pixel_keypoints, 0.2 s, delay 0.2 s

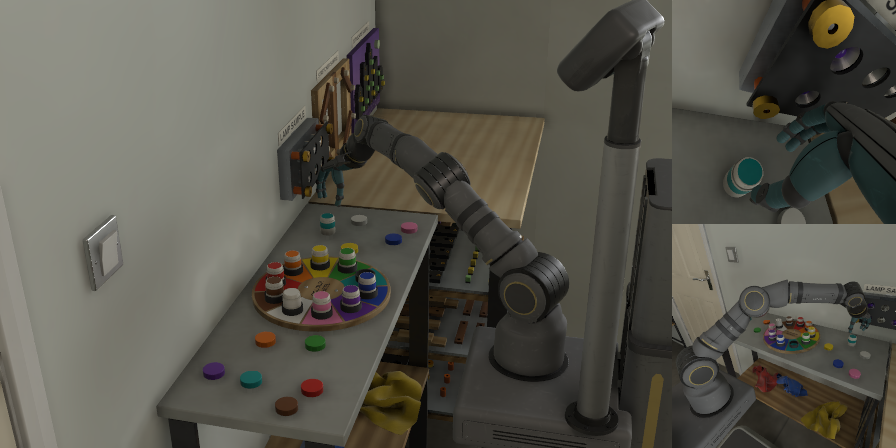R -14 -62 2100, -11 93 34, -60 -33 73, 50, tips 13 8 105, 18 70 106, 4 71 105. Base. Camera 952, -4 -90 -44

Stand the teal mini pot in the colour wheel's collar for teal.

R497399503502480502482464504t500500500i500500500m500499500 B500500500
